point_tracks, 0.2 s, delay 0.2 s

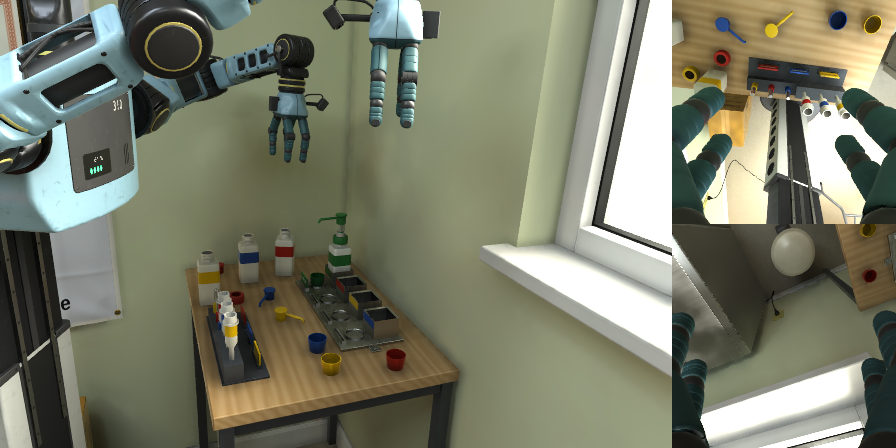R 71 -148 657, -4 95 31, 7 -30 95, 112, tips 19 -66 131, 19 66 131, -19 66 131, -19 -66 131. L -111 -163 1143, -9 96 27, 45 28 -85, 75, tips 19 45 132, 19 -46 132, -19 -46 132, -19 46 132. Base. Camera 642, 4 -95 -31
0: (395.8, 11.6, 0.621)
1: (390.5, 115.1, 0.595)
2: (387.7, 106.2, 0.720)
3: (0.019, -0.066, 0.131)
4: (0.019, 0.066, 0.131)
5: (-0.019, 0.066, 0.131)
6: (-0.019, -0.066, 0.131)
10: (290.0, 97.8, 1.111)
11: (294.7, 155.2, 1.103)
12: (279.2, 148.5, 1.184)
13: (0.019, 0.045, 0.132)
14: (0.019, -0.046, 0.132)
15: (-0.019, -0.046, 0.132)
16: (-0.019, 0.046, 0.132)
base: (0.000, 0.000, 0.000)

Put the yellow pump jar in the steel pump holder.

0: (396.2, 11.6, 0.620)
1: (391.0, 115.3, 0.594)
2: (388.1, 106.3, 0.719)
10: (257.1, 140.3, 1.193)
11: (264.6, 192.4, 1.197)
12: (242.3, 187.7, 1.233)
13: (0.019, 0.043, 0.131)
14: (0.019, -0.043, 0.131)
15: (-0.019, -0.043, 0.131)
16: (-0.019, 0.043, 0.131)
